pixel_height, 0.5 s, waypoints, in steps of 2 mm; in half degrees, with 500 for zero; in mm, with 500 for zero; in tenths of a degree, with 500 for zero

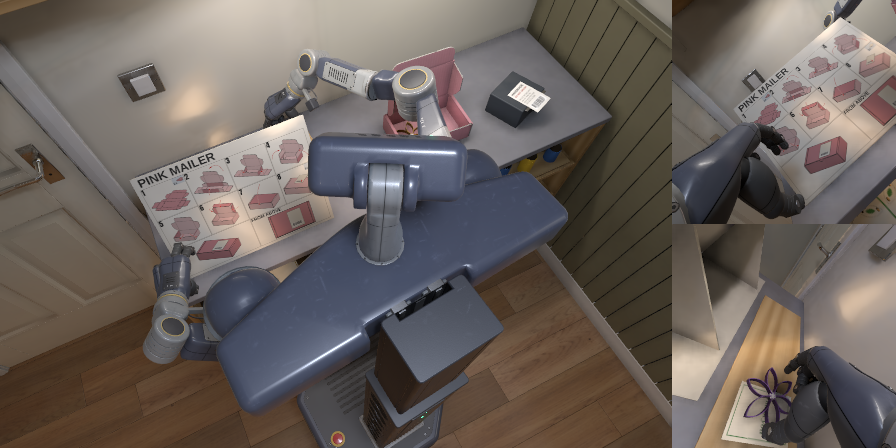R -195 1056 873, 1 100 -2, -98 0 -21, 51, tips 15 2 125, 15 92 126, 6 44 74, -10 40 66, -21 39 60. L -369 976 412, -9 90 43, 19 44 -88, 65, tips 15 -7 124, 24 -87 125, 6 -86 125, -10 -40 66, -22 -39 60. Base. Camera 1961, -4 88 47, 100 4 0

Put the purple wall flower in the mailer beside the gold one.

R282137438503503501499t500500500i499500500m500500500r500500500l500500500 L191269493500501500501t500500500i500500500m500502501r500500500l500500500 B500500500
